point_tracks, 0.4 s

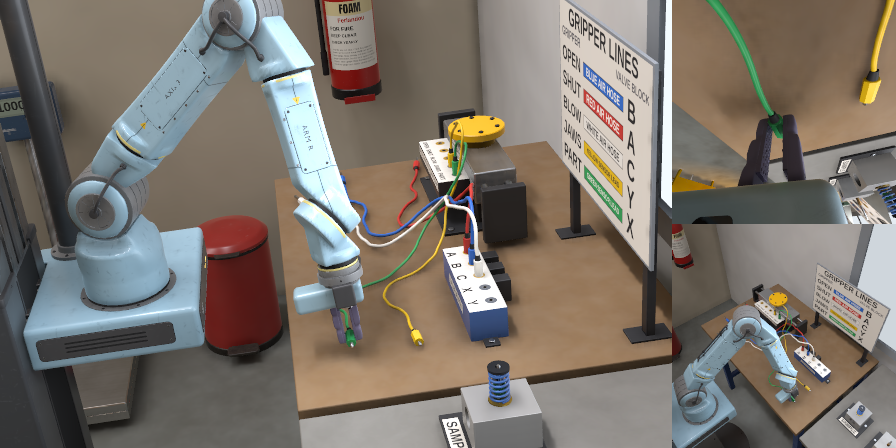R 28 169 1585, 21 93 29, 98 -22 -2, 13. Camera 870, -11 -90 -43
0: (336.2, 260.2, 1.550)
1: (342.2, 333.3, 1.585)
2: (363.0, 328.7, 1.585)

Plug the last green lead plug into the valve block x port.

0: (333.7, 252.9, 1.527)
1: (354.7, 317.6, 1.581)
2: (366.8, 314.7, 1.576)
